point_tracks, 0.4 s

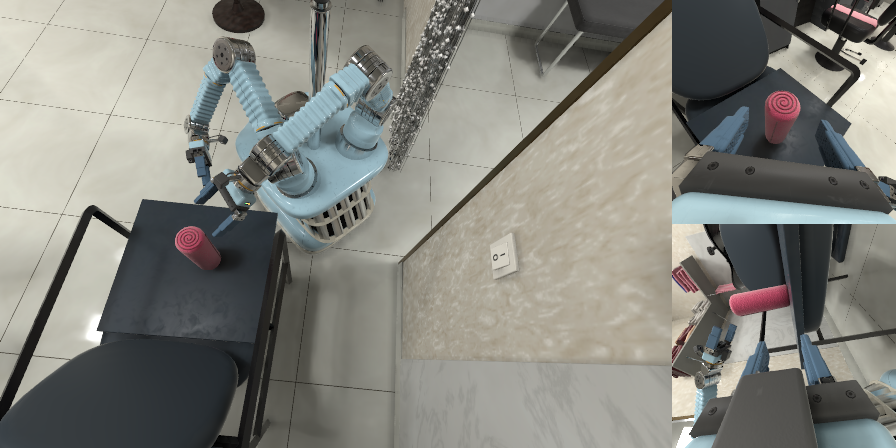R -449 -158 1076, 27 90 -35, -10 39 92, 47. L -313 -20 784, -73 62 29, -55 -79 28, 94. Camera 1461, 10 -39 -92
0: (199.1, 148.3, 1.118)
1: (200.5, 171.5, 1.045)
2: (206.1, 181.8, 1.106)
10: (240.6, 183.7, 0.749)
11: (199.5, 197.6, 0.800)
12: (219.7, 233.3, 0.768)

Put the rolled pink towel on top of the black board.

done
